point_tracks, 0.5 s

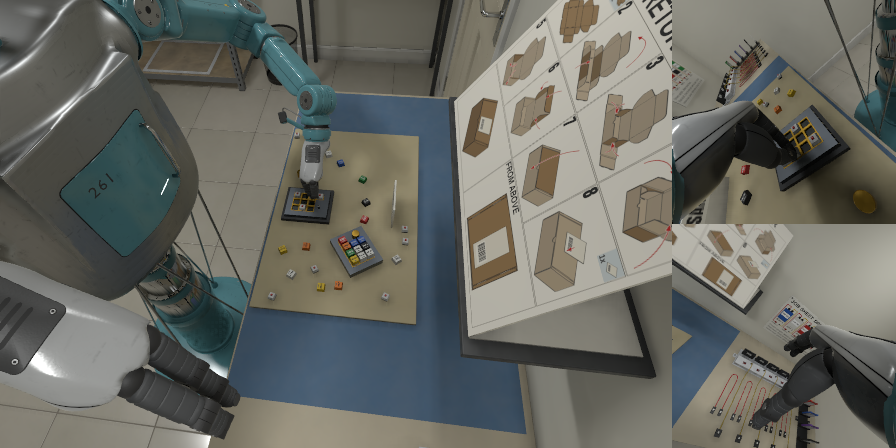R -133 108 281, 3 56 83, 95 25 -20, 96, tips 15 -12 123, 21 106 124, 4 106 125. L -59 -80 990, 3 56 83, 6 -82 56, 0, tips 15 -39 125, 16 -52 126, 6 -43 74. Base. Camera 818, -3 -56 -83
0: (35.8, 311.5, 0.182)
1: (79.7, 349.9, 0.293)
2: (220.0, 403.3, 0.269)
3: (0.015, -0.012, 0.123)
4: (0.021, 0.106, 0.124)
5: (0.004, 0.106, 0.125)
10: (307.2, 157.1, 0.891)
11: (311.8, 187.8, 0.995)
12: (311.0, 194.1, 0.984)
13: (0.015, -0.039, 0.125)
14: (0.016, -0.052, 0.126)
15: (0.006, -0.043, 0.074)
base: (0.000, 0.000, 0.000)

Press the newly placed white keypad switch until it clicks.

0: (37.5, 311.1, 0.182)
1: (80.6, 349.6, 0.293)
2: (220.9, 403.0, 0.270)
10: (307.3, 158.5, 0.894)
11: (311.8, 188.9, 0.999)
12: (311.1, 195.2, 0.988)
13: (0.015, -0.042, 0.123)
14: (0.017, -0.047, 0.124)
15: (0.006, -0.043, 0.072)
